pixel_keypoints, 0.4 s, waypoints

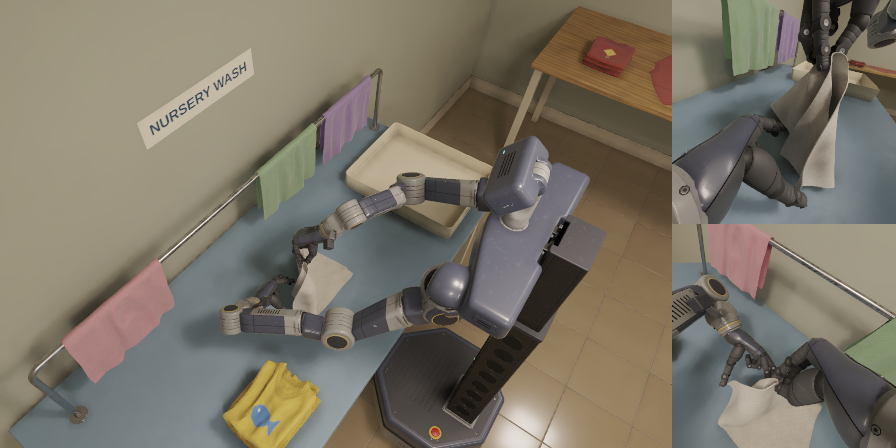R -99 113 1454, -14 78 61, -95 -28 14, 0, tips 14 39 124, 26 48 125, 6 45 123, -10 43 56, -22 42 51. L -144 233 1533, 70 34 63, 8 84 -53, 96, tips 15 10 123, 24 -104 125, 6 -104 125, -10 -40 66, -21 -39 60. Base. Camera 2218, 3 -61 -79

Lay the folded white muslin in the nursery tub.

R470509500t502514495i496492497m500497499r500500500l501499500 L430604500t500500500i500500500m500500500r500500500l501500499 B500500500
